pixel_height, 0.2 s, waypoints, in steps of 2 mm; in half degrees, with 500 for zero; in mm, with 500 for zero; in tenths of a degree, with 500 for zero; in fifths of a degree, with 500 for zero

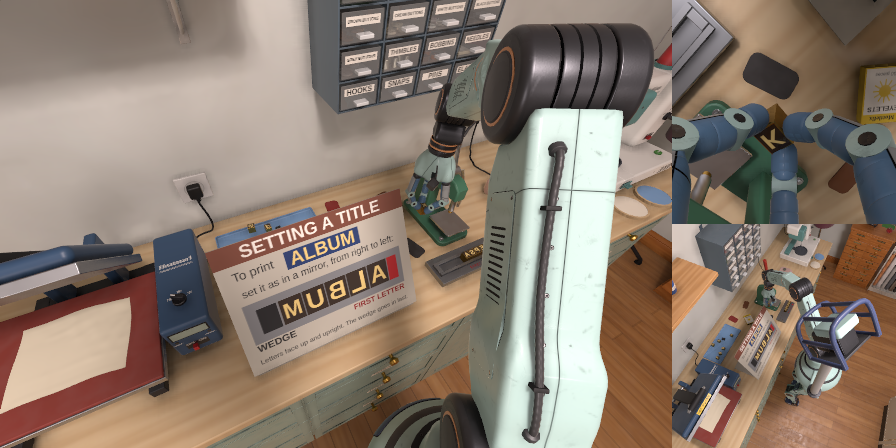R 216 535 557, -11 99 -11, -66 1 75, 14, tips 0 -20 146, 7 4 145, -15 9 146. Base. Head -25 47. Camera 1570, 0 74 68, 100 0 0

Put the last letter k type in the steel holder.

R437223501507494492486t500509496i496496497m508491495
